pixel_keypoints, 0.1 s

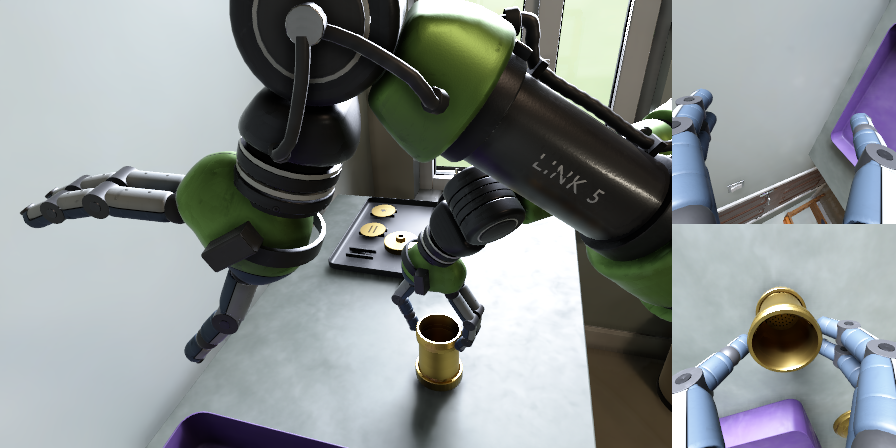R 154 159 680, 17 86 48, 82 15 -55, 59, tips 0 -38 144, 12 38 146, -12 38 146. L -148 42 331, -82 40 41, 55 75 36, 126, tips 0 75 145, 12 -74 147, -12 -74 147. Base. Camera 598, -12 -85 -51

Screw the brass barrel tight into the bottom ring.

R597559507589639511611676494t500535488i500472493m500471493 L420485499 B500500500
